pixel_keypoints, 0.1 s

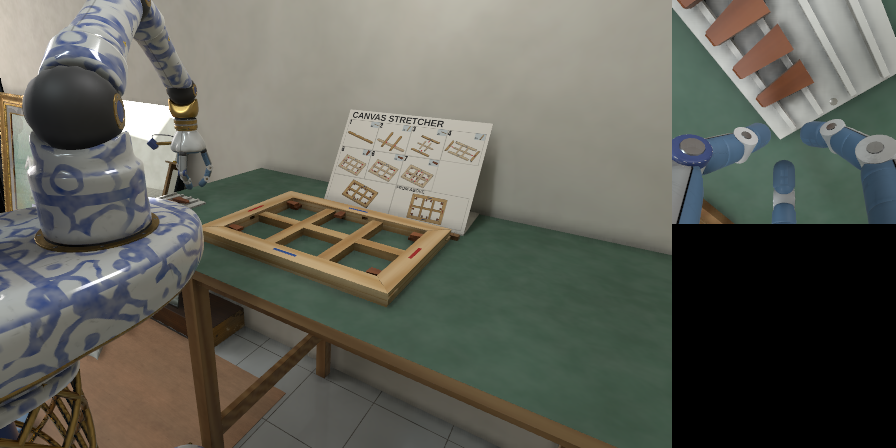R -409 -119 1140, -2 93 36, 11 -36 93, 28, tips 0 -20 147, 20 12 147, -20 11 147. Base. Camera 404, 3 -92 -38

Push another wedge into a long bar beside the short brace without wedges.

R347375504349441501357434508t500499500i500500500m500500500 B500500500
